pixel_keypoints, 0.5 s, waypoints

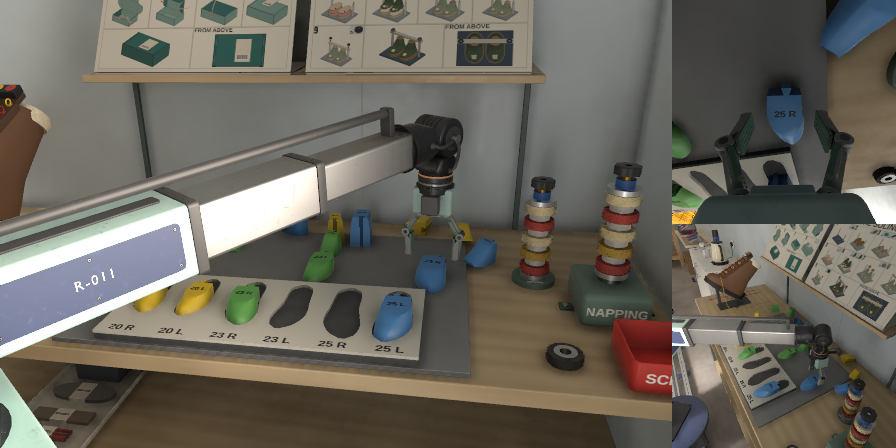R 186 54 1144, 2 93 36, 94 11 -33, 76. Base. Camera 532, -2 -93 -37

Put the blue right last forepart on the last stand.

R597475506570556506620566506
